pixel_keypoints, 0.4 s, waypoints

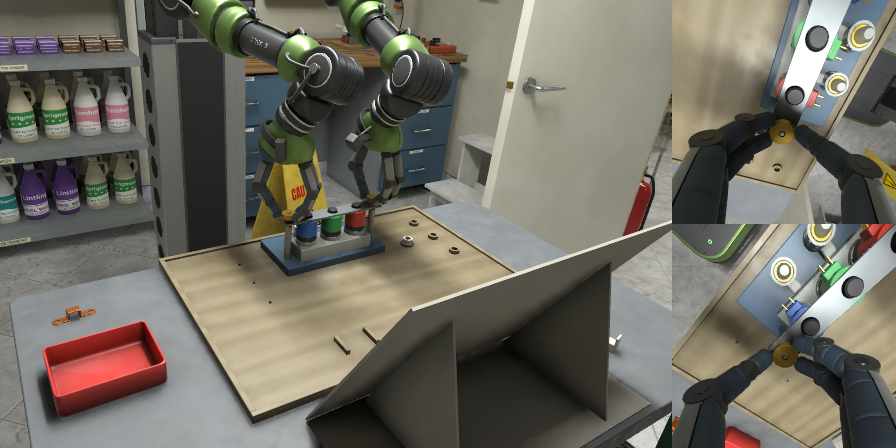R -80 -24 927, -2 89 45, 99 9 -13, 19, tips 0 -19 145, 12 17 147, -12 17 147. L 66 -55 1012, -7 89 46, -71 -37 60, 19, tips 0 18 146, 12 -17 147, -12 -18 147. Base. Camera 523, 7 -89 -45

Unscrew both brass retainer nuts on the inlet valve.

R450375496445479492457477505t500513494i500489495m500489495 L542358500530452489540455510t500487494i500511496m500512496 B500500500
